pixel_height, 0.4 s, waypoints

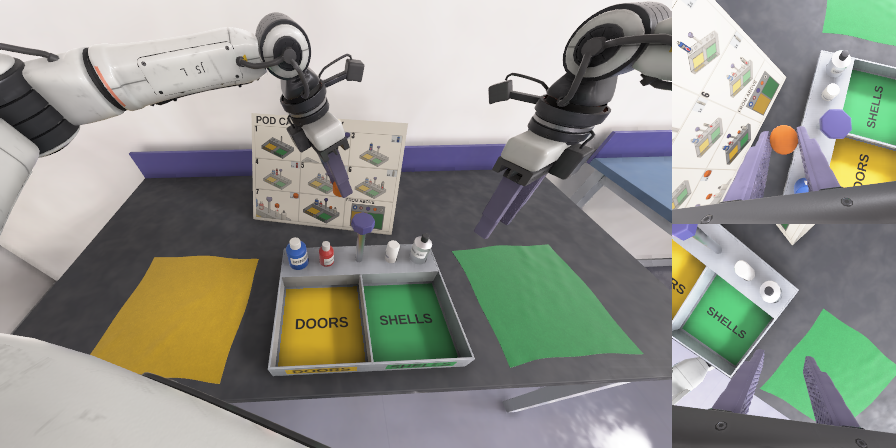R 281 308 301, 0 100 -1, 85 1 53, 53. L 10 310 414, 30 94 14, 44 0 -90, 35. Base. Head 18 46. Camera 533, 0 72 69, 100 0 0

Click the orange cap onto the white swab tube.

R493222224500500500500 L385196223500524500492 B500500500 E497499
